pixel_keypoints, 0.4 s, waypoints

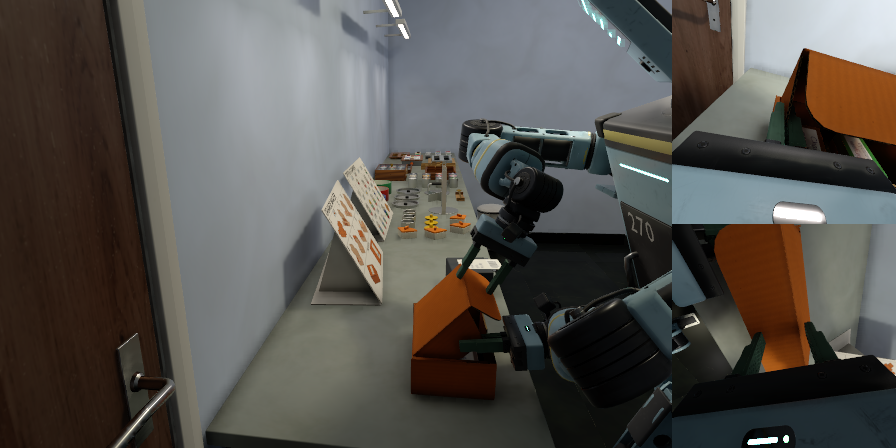R 280 112 938, -43 84 33, -89 -46 2, 56. L 235 217 850, -98 10 20, 16 -29 94, 2. Base. Camera 552, -4 -96 -27

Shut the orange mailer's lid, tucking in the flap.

R665524509644608509614581507 L698672500627674497629681503 B500500500
